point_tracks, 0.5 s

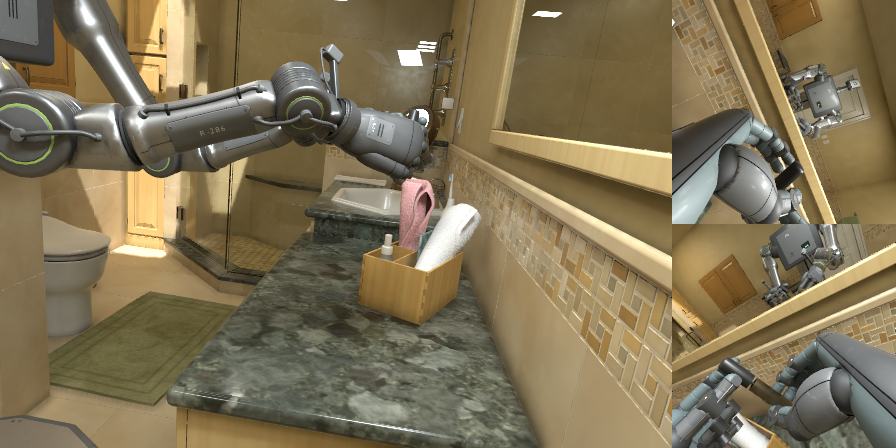R 113 -110 802, 23 25 94, 94 17 -28, 12, tips 19 40 148, 28 70 149, 7 70 149, -12 51 66, -26 50 60. L 125 -177 828, 43 10 -90, -87 -23 -44, 29, tips 18 -32 148, 28 -80 149, 7 -79 149, -11 -48 71, -26 -48 65. Camera 453, 10 -97 -23
0: (393.4, 127.3, 0.690)
1: (392.2, 157.1, 0.807)
2: (410.9, 159.6, 0.798)
3: (0.019, 0.040, 0.148)
4: (0.028, 0.070, 0.149)
5: (0.007, 0.070, 0.149)
6: (-0.012, 0.051, 0.066)
7: (-0.026, 0.050, 0.060)
10: (372.2, 127.9, 0.936)
11: (395.0, 117.6, 0.817)
12: (417.5, 126.6, 0.839)
13: (0.018, -0.032, 0.148)
14: (0.028, -0.080, 0.149)
15: (0.007, -0.079, 0.149)
16: (-0.011, -0.048, 0.071)
17: (-0.026, -0.048, 0.065)

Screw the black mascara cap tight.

0: (393.4, 127.6, 0.690)
1: (395.7, 157.8, 0.805)
2: (407.3, 159.4, 0.800)
3: (0.023, 0.064, 0.140)
4: (0.027, 0.058, 0.145)
5: (0.007, 0.061, 0.146)
6: (-0.013, 0.051, 0.066)
7: (-0.026, 0.050, 0.061)
10: (379.1, 88.2, 0.910)
11: (398.6, 112.1, 0.812)
12: (417.1, 122.9, 0.843)
13: (0.018, -0.031, 0.148)
16: (-0.012, -0.048, 0.078)
17: (-0.025, -0.047, 0.070)
